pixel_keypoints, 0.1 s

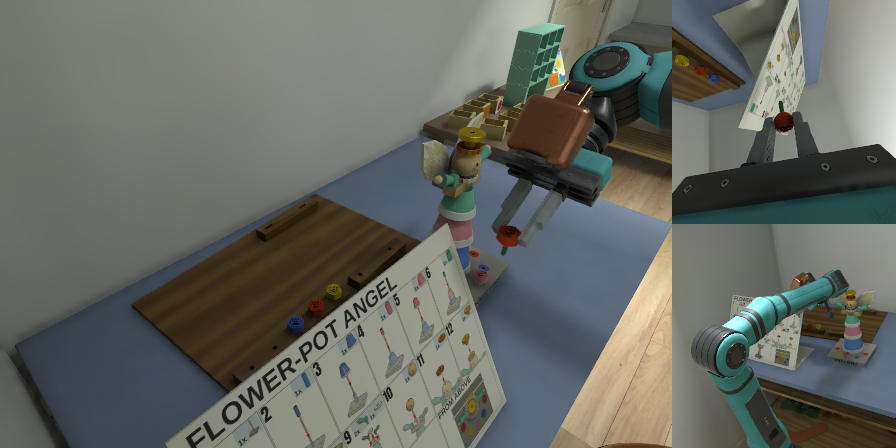R 220 7 534, -58 81 -6, 67 43 -60, 24. Base. Camera 586, 1 -81 -58

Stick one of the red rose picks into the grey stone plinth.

R765424547693516563719539567 B500500500
